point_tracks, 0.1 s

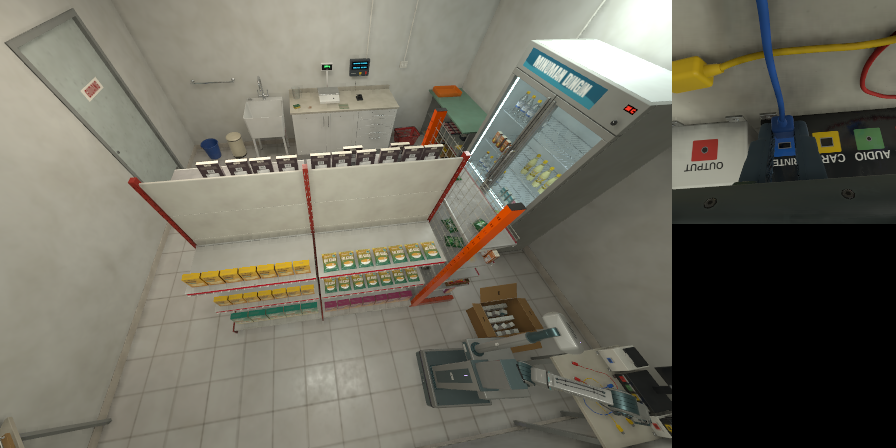R 1857 1145 1393, 73 29 62, -15 -81 56, 17. Base. Camera 1804, 2 -57 -82
0: (635.7, 411.5, 1.319)
1: (636.3, 410.8, 1.383)
2: (631.0, 403.3, 1.404)
base: (0.000, 0.000, 0.000)

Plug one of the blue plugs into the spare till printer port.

0: (637.0, 411.4, 1.318)
1: (636.3, 409.1, 1.387)
2: (633.5, 405.0, 1.398)
